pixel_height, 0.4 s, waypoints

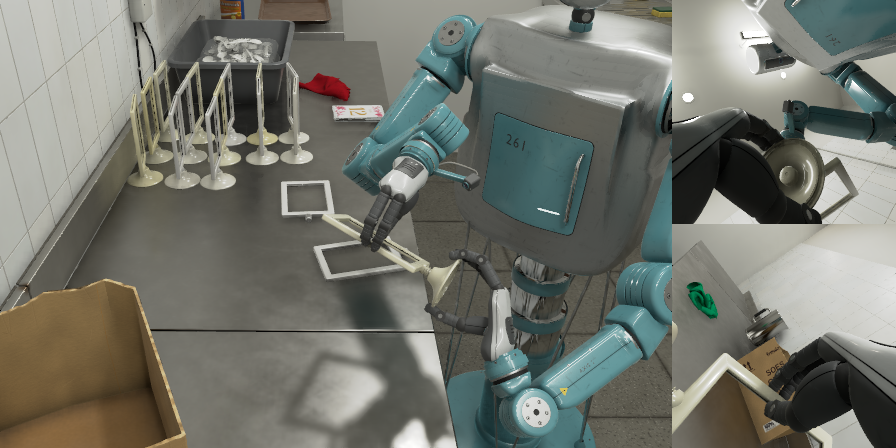R 66 542 835, -44 84 -32, -36 -50 -79, 9, tips 15 34 124, 24 58 125, 7 59 125. L 179 610 818, -79 -14 60, -41 84 -36, 78, tips 16 -1 125, 21 -96 125, 4 -92 125. Camera 767, 1 52 85, 100 -1 0

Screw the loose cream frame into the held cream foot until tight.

R374239226500500500491t503517494i499493498m499492497 L444284157419475550485t501487501i500510501m500502500
